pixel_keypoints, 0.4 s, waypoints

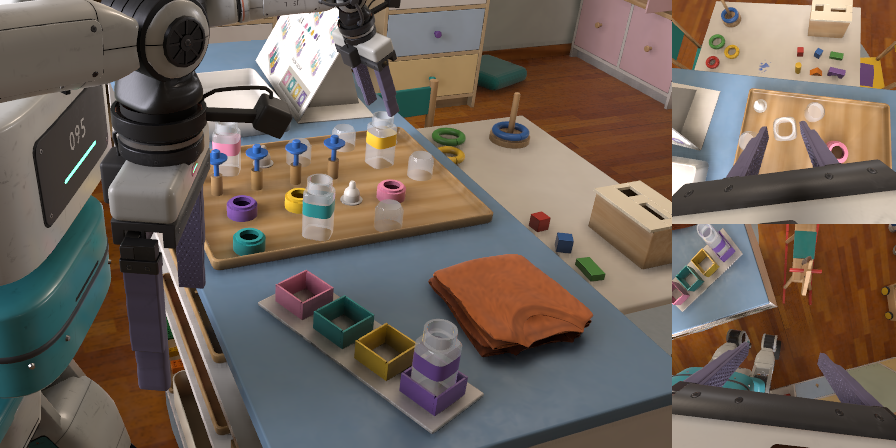R -141 84 690, -5 85 52, -6 52 -85, 128. L 91 -244 1595, 28 66 69, 61 44 -66, 58. Base. Camera 760, 5 -85 -52

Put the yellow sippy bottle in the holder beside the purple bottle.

R331464500 L532265512560345512535325512 B500500500
